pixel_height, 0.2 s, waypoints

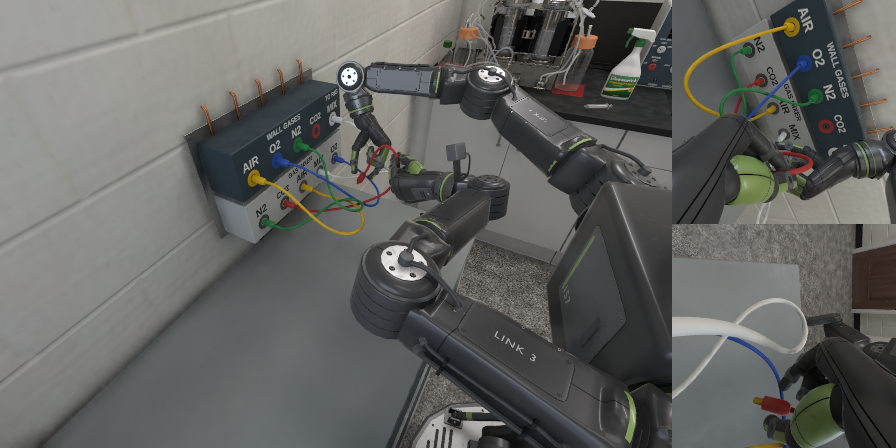R 50 480 738, -36 81 -46, 92 38 -6, 17, tips 15 25 124, 15 69 125, 6 44 74, -10 40 66, -22 39 60. L 119 393 652, -13 -4 99, 89 -44 10, 0, tips 15 -43 125, 18 -53 126, 7 -45 63, -11 -43 56, -22 -42 51. Base. Camera 694, -3 66 75, 100 4 0

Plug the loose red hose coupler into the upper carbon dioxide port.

R362173209502499500501t500500500i500500500m500500500r500500500l501500499 L397157301t502477491i503524489m500501501r500500500l501501501 B500500500
